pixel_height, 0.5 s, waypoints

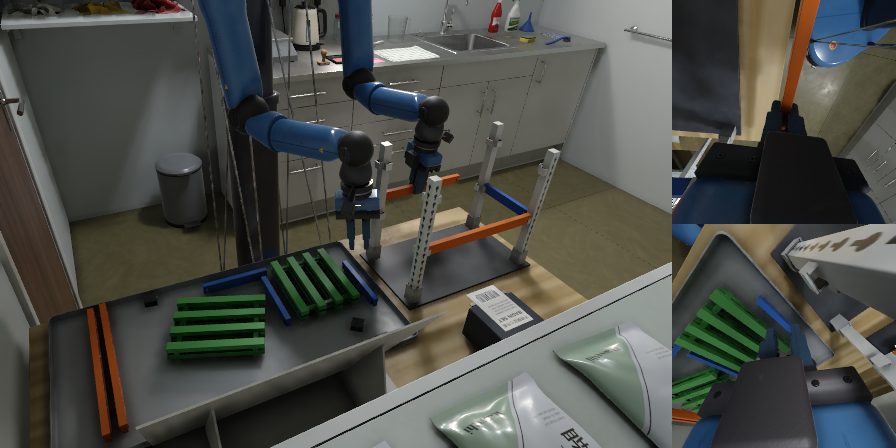R 84 622 854, 11 99 -8, 99 -11 -5, 21. L 253 619 1119, -4 100 7, -47 -8 88, 12. Base. Camera 730, 3 56 83, 100 -5 0

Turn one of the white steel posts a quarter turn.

R353222134499578476510 L415186112500500500489 B500500500
